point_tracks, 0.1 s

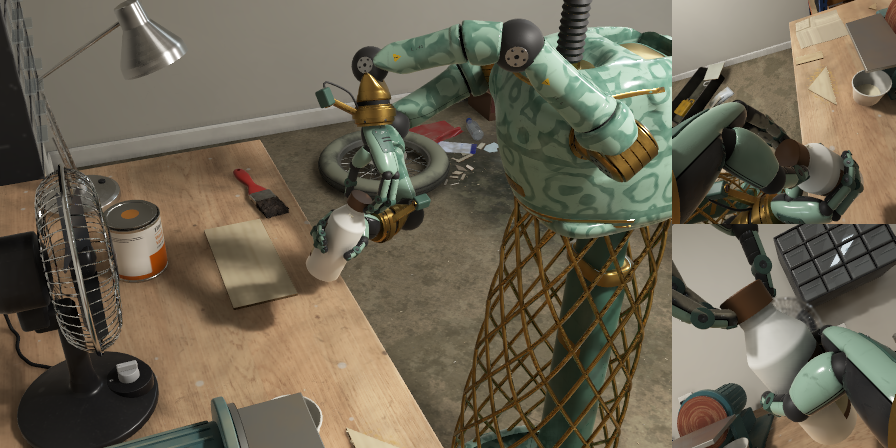R -1 38 1193, -25 60 -76, -90 -44 -5, 27, tips 12 18 102, 17 60 103, 5 54 104. L 37 -37 1175, -41 78 48, -68 -61 41, 27, tips 14 -19 104, 15 -59 105, 3 -58 105. Camera 881, -2 -84 -55
0: (352.3, 202.8, 1.285)
1: (347.9, 254.4, 1.195)
2: (320.9, 241.4, 1.192)
3: (0.012, 0.018, 0.102)
4: (0.017, 0.060, 0.103)
5: (0.005, 0.054, 0.104)
10: (394.5, 133.4, 1.117)
11: (348.7, 189.8, 1.185)
12: (370.1, 208.3, 1.165)
13: (0.014, -0.019, 0.104)
14: (0.015, -0.059, 0.105)
15: (0.003, -0.058, 0.105)

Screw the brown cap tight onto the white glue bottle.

0: (352.4, 201.9, 1.285)
1: (343.8, 251.4, 1.195)
2: (325.4, 242.6, 1.193)
3: (0.016, 0.049, 0.092)
4: (0.017, 0.044, 0.100)
5: (0.004, 0.039, 0.095)
10: (394.7, 133.8, 1.118)
11: (355.6, 193.3, 1.186)
12: (363.3, 205.3, 1.164)
13: (0.018, -0.057, 0.086)
14: (0.017, -0.032, 0.094)
15: (0.004, -0.046, 0.101)
